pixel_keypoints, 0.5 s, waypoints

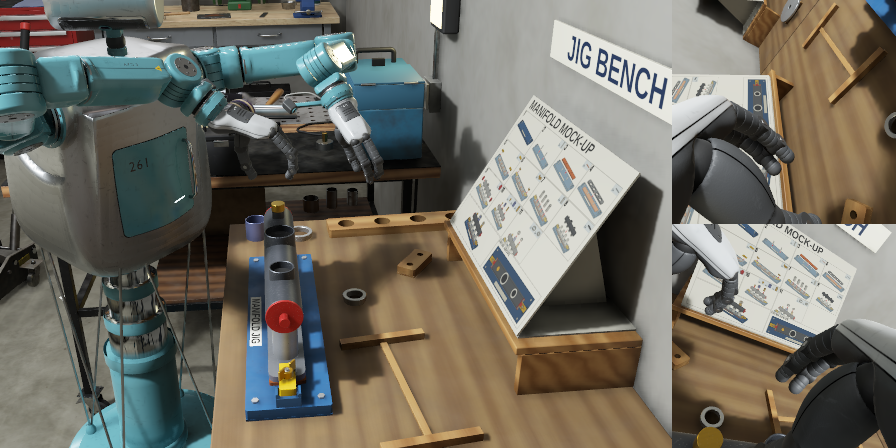R -115 -94 1248, 25 81 53, 93 -5 -37, 62, tips 15 8 125, 22 85 125, 4 85 125. L 54 -104 1370, 28 83 49, -43 -35 83, 48, tips 15 -15 124, 21 -79 126, 4 -78 125. Base. Camera 713, -1 -90 -43

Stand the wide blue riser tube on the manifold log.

R464313621453404599495388634t500500500i500500500m500500500 L587327564601394559615409559t500501500i500500500m500500500 B500500500
